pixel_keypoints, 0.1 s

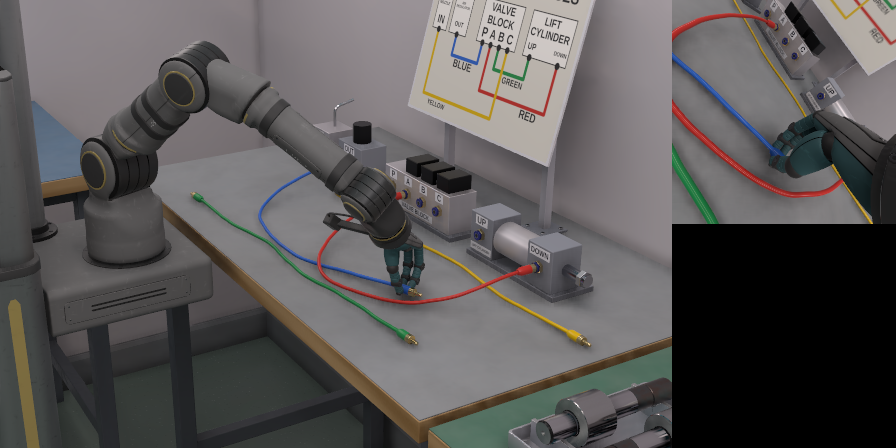R 106 98 1698, 1 93 38, 64 -30 71, 7, tips 13 30 104, 20 50 105, 6 50 105. Base. Camera 1617, -1 -92 -38

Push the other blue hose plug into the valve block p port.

R565451500562561501568554499t503522490i498488495m499489495 B500500500
